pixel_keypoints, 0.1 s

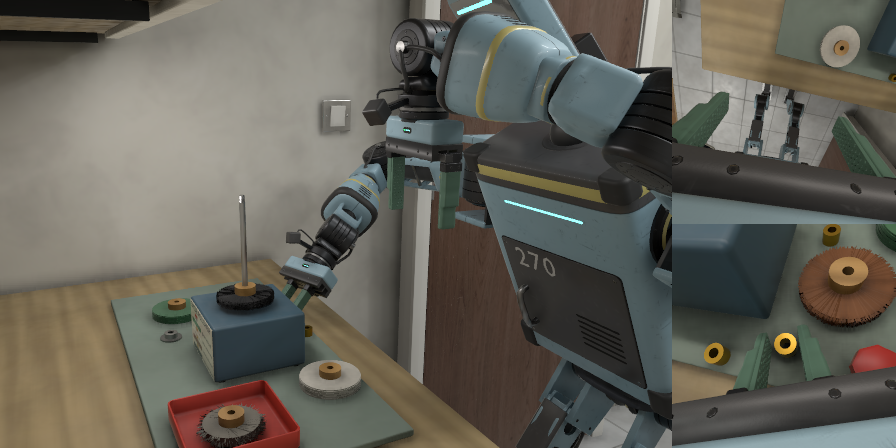R -108 182 1195, -52 76 -38, -74 -18 65, 29. L 113 -20 801, -1 97 25, -44 -23 87, 110. Base. Camera 507, 1 -97 -25

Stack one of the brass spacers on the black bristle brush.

R478563500450637506442630494 L586342500
